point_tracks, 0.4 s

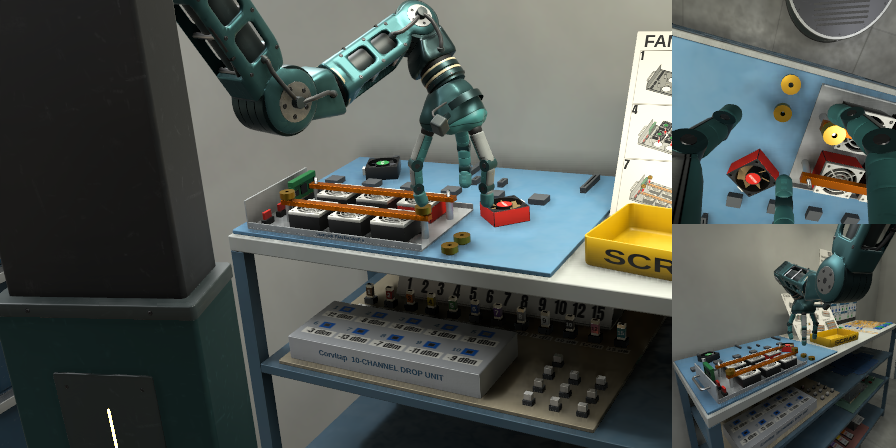R 181 -54 1431, 10 93 34, -67 -19 72, 92, tips 0 -54 159, 48 27 158, -48 28 158. Base. Camera 1444, -11 -93 -35
0: (451.8, 107.4, 1.390)
1: (486.4, 192.7, 1.391)
2: (428.8, 180.3, 1.472)
3: (0.000, -0.054, 0.159)
4: (0.048, 0.027, 0.158)
5: (-0.048, 0.028, 0.158)
base: (0.000, 0.000, 0.000)

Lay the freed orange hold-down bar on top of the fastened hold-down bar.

0: (443.2, 105.0, 1.406)
1: (485.7, 189.5, 1.402)
2: (413.3, 177.0, 1.493)
3: (0.000, -0.057, 0.153)
4: (0.058, 0.033, 0.152)
5: (-0.059, 0.034, 0.152)
